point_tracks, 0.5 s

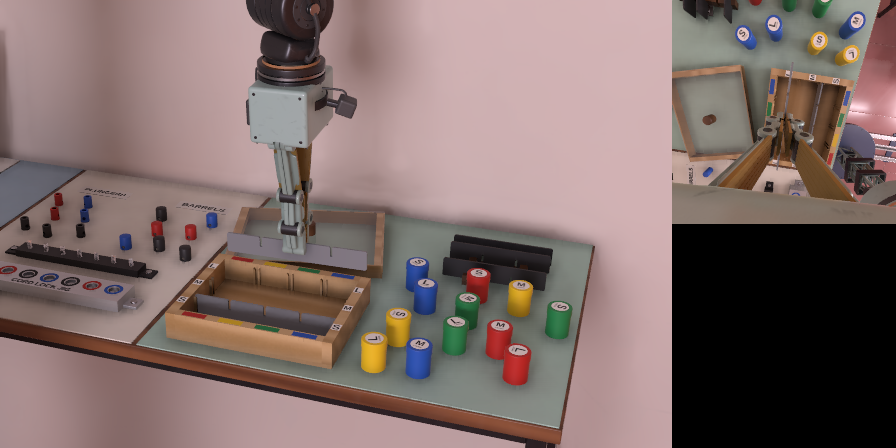R -57 19 1409, 0 89 45, -29 44 -85, 2. Base. Camera 740, 2 -90 -43
0: (292.9, 158.7, 1.355)
1: (297.4, 232.9, 1.418)
2: (292.4, 239.8, 1.400)
base: (0.000, 0.000, 0.000)

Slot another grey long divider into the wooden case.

0: (277.5, 175.5, 1.351)
1: (280.4, 250.6, 1.411)
2: (275.5, 256.8, 1.394)
